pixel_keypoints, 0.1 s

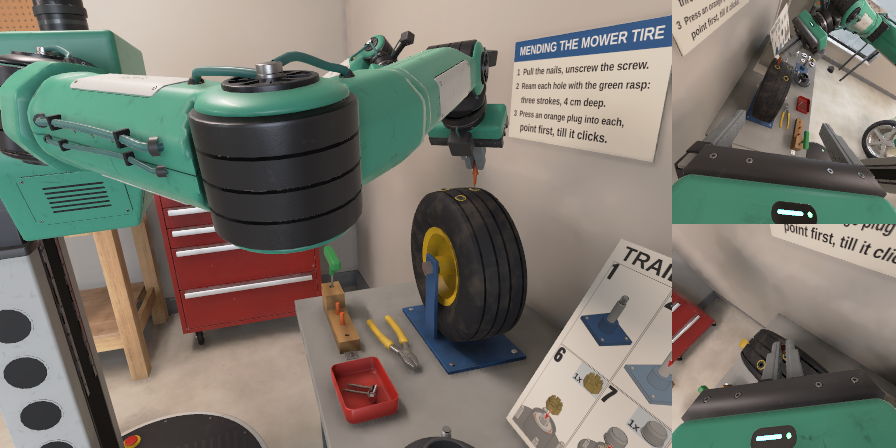R 240 -108 706, 41 45 79, 84 14 -52, 7. L 145 -263 924, 16 80 -57, -93 -6 -36, 110. Base. Camera 483, -6 -94 -32

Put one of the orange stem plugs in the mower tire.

R626343502631410500643411505 L550278500537318500587332500 B500500500
